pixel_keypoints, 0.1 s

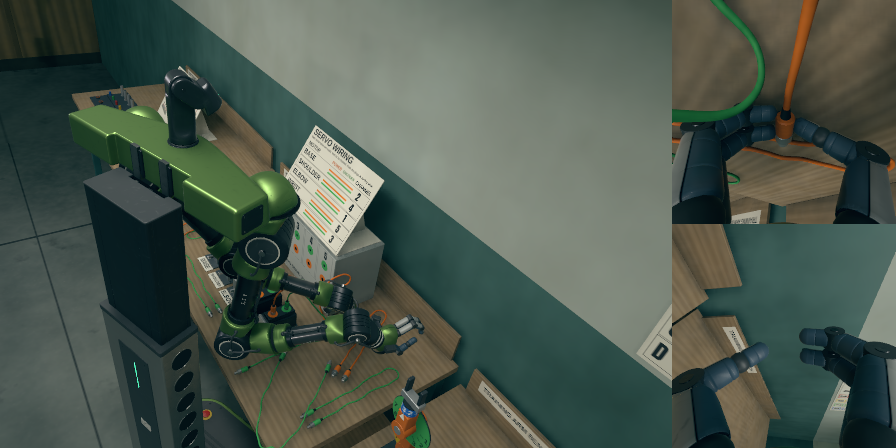R 244 322 1481, 91 -3 41, 21 -82 -54, 30, tips 0 -24 129, 12 23 130, -12 23 130. L 47 394 1778, 6 85 52, 32 -51 80, 15, tips 0 17 129, 12 -15 130, -12 -15 131. Base. Camera 1359, 11 -80 -59

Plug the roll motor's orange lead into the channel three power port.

R546670500579671500584653500t500500500i500501499m500500500 L511627501513663499511670503t500493496i500505497m500505497 B500500500
